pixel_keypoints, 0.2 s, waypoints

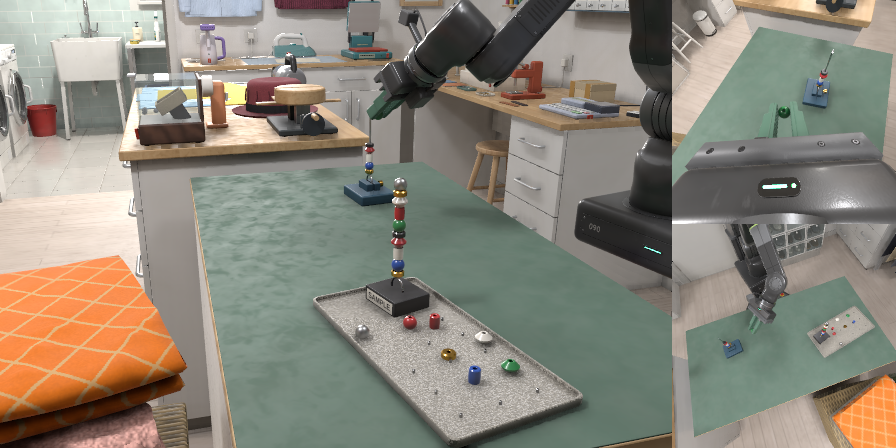R 77 -201 1128, -49 40 78, 77 -22 60, 17. Base. Camera 407, 0 -94 -34

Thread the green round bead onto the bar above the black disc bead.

R582267548540324550547322540 B500500500
